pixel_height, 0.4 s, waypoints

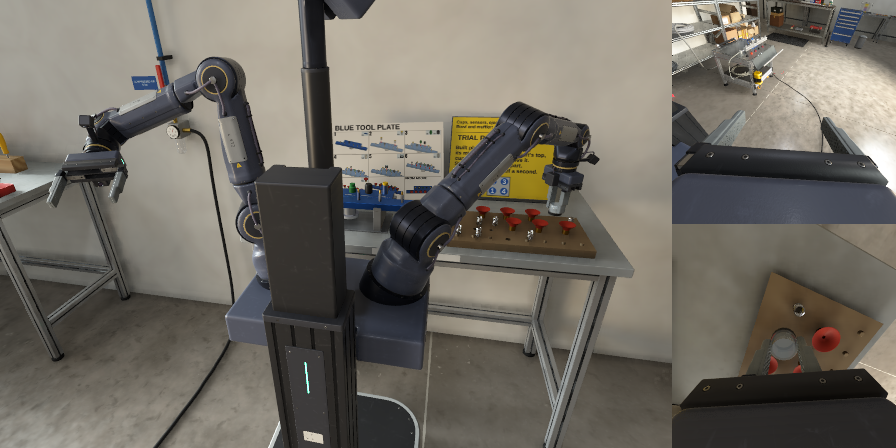R 653 550 1134, 0 100 0, 23 0 -97, 36. L -537 311 770, 10 41 -91, -99 0 -11, 110. Base. Camera 608, -2 46 89, 100 4 0

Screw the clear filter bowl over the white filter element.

R508190101501459500490 L082198297500500500500 B500500500
